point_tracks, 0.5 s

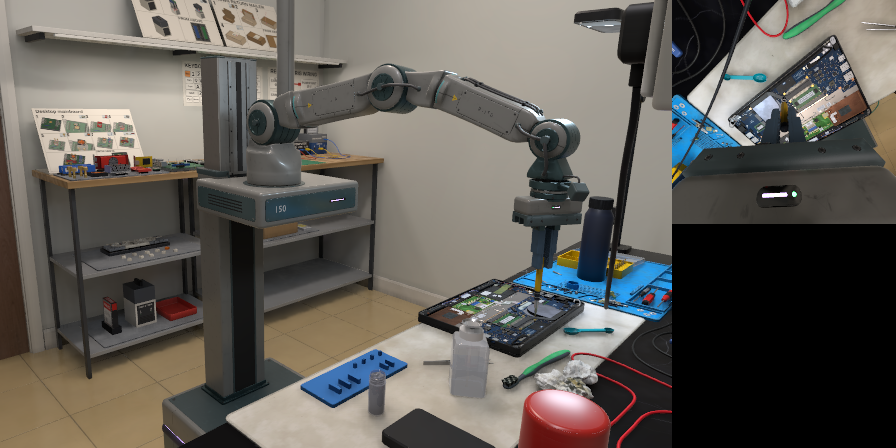R 382 69 949, -1 98 22, -98 4 -22, 10. Base. Camera 409, 2 -97 -23
0: (547.6, 196.5, 0.923)
1: (548.6, 260.1, 0.952)
2: (534.0, 261.0, 0.946)
base: (0.000, 0.000, 0.000)

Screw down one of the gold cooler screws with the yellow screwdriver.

0: (547.1, 199.7, 0.923)
1: (545.6, 263.4, 0.952)
2: (536.0, 264.0, 0.947)
